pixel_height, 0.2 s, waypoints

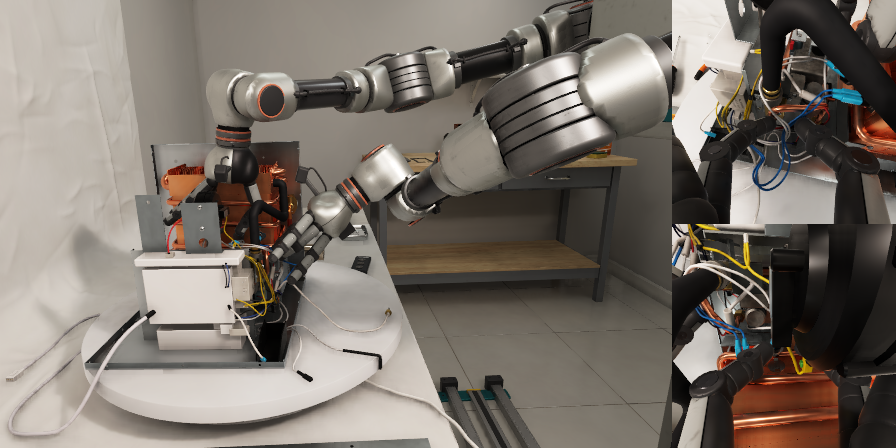R -199 208 781, -14 99 6, -99 -13 -9, 19, tips 0 -19 145, 23 101 130, 0 18 147, -23 103 129. L -108 244 740, -81 57 -10, -13 0 99, 17, tips 0 19 145, 23 -102 129, 0 -15 147, -23 -102 129. Base. Camera 475, -1 26 97, 100 3 0

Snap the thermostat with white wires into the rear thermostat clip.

R229225268500500500499t500500500i500502498m500500500r500500500 L277250231500500500483t500496500i500500500m500505500r500500500 B500500500
